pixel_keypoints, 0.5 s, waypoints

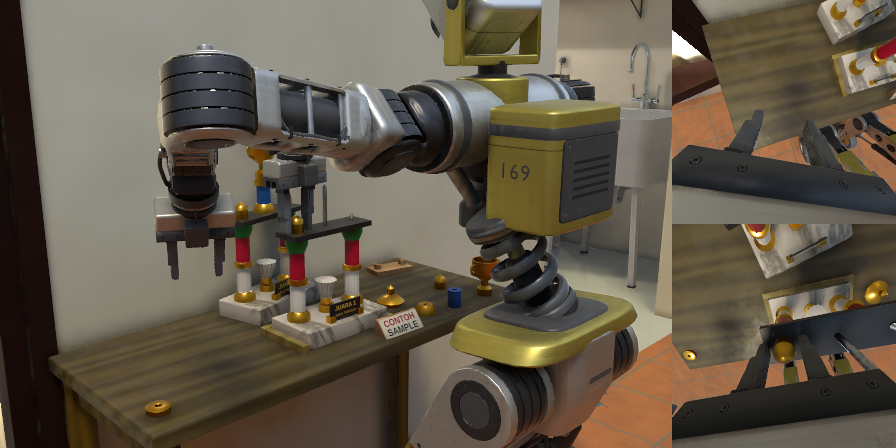R -71 1 1327, 1 97 24, 72 -17 67, 39. L -210 67 1111, -9 78 62, 97 -6 22, 54. Base. Camera 532, -1 -97 -24

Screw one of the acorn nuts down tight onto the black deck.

R458401500464505494456494506 L358470500 B500500500
